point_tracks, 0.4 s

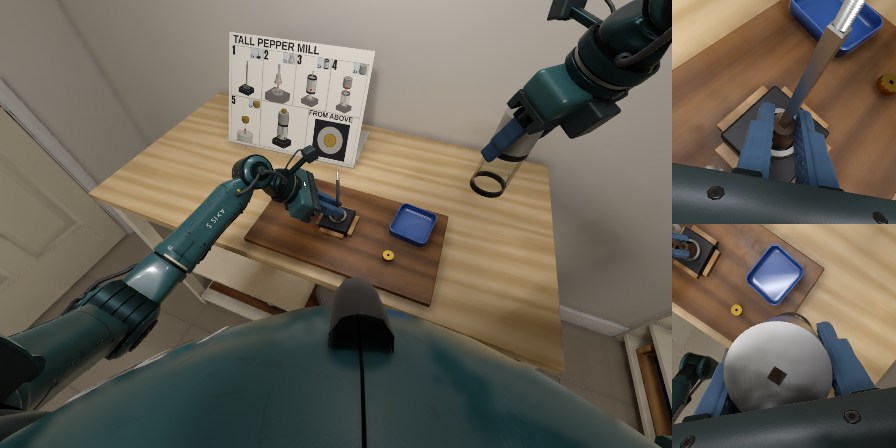R 243 -110 398, -14 34 93, 91 -32 26, 52. L 1 -36 650, 75 28 60, 20 77 -61, 17. Base. Head 4 52. Camera 562, 0 -61 -79
0: (591.2, 74.0, 0.287)
1: (487.8, 151.5, 0.389)
2: (526.3, 138.7, 0.407)
10: (291.6, 189.0, 0.578)
11: (337.2, 213.4, 0.639)
12: (334.0, 201.6, 0.661)
base: (0.000, 0.000, 0.000)
head: (0.063, 0.911)

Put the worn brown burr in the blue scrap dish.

0: (591.7, 73.7, 0.286)
1: (490.8, 150.3, 0.390)
2: (524.0, 139.3, 0.406)
10: (289.6, 176.5, 0.551)
11: (336.6, 200.3, 0.617)
12: (334.8, 193.8, 0.629)
